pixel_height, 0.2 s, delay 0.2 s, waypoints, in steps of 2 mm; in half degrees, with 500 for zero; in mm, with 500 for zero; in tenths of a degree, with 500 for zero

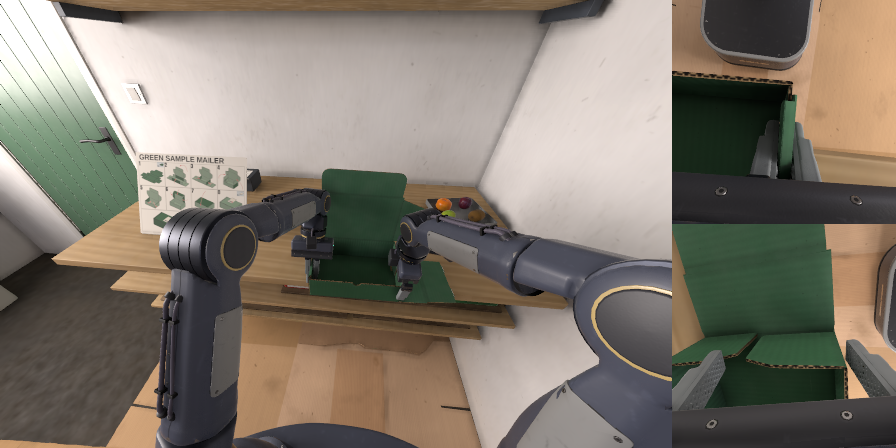R 184 500 410, 2 97 24, -12 24 -96, 110. L -65 520 416, -5 93 -36, -100 -3 6, 8. Base. Camera 1416, 1 61 79, 100 -1 0

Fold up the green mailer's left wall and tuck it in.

R398276456498500500499 L311276449500500497492 B500500500
